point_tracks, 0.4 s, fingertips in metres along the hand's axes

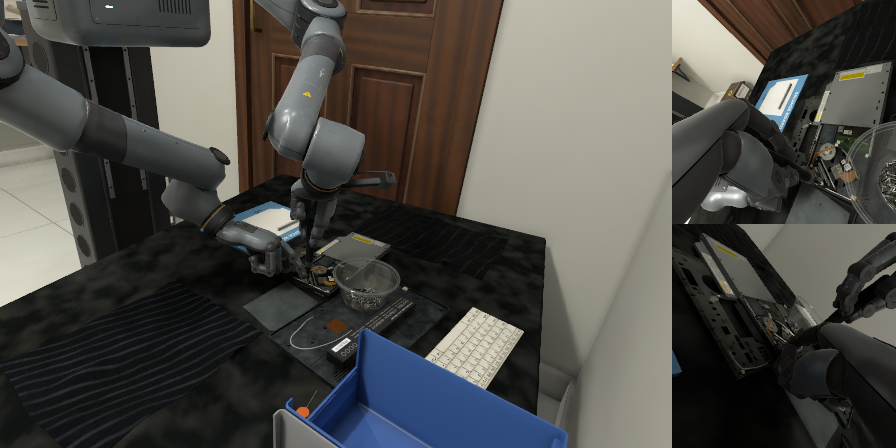R -127 109 783, 19 94 28, 98 -15 -16, 0, tips 35 77 94, 30 110 121, 6 40 65, -13 37 60. L -42 21 731, -15 88 46, 27 48 -83, 7, tips 17 -34 123, 24 -57 124, 6 -59 124, -14 -43 56. Base. Camera 960, 7 -90 -44
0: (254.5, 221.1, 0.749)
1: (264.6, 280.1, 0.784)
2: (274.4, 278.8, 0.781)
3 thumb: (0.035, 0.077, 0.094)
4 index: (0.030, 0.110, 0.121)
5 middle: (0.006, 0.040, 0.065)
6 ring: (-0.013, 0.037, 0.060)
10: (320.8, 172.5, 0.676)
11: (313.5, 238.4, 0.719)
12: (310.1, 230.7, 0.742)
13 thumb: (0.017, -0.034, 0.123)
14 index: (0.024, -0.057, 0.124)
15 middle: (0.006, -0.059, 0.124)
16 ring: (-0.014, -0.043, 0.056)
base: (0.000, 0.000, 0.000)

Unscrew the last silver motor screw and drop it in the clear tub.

0: (254.9, 221.5, 0.750)
1: (264.6, 280.6, 0.785)
2: (274.4, 279.3, 0.781)
4 index: (0.029, 0.108, 0.121)
10: (320.5, 171.3, 0.676)
11: (312.7, 236.2, 0.722)
12: (310.3, 230.6, 0.739)
13 thumb: (0.021, -0.070, 0.106)
14 index: (0.023, -0.041, 0.117)
15 middle: (0.006, -0.038, 0.112)
16 ring: (-0.013, -0.042, 0.057)
